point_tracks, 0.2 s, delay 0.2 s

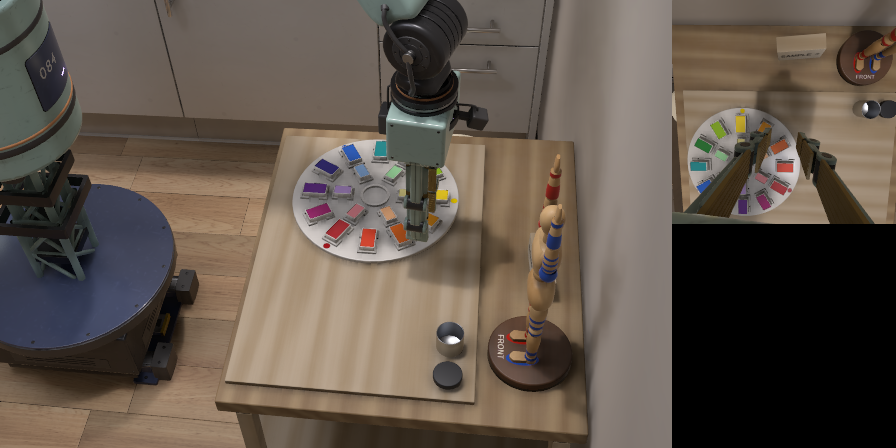R 131 -17 1387, 6 65 76, -26 74 -62, 50. Camera 1129, -6 -66 -75
0: (421.7, 156.9, 1.297)
1: (425.0, 195.7, 1.409)
2: (415.8, 229.2, 1.365)

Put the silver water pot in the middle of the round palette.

0: (440.8, 213.7, 1.217)
1: (446.4, 251.3, 1.327)
2: (430.8, 287.1, 1.286)
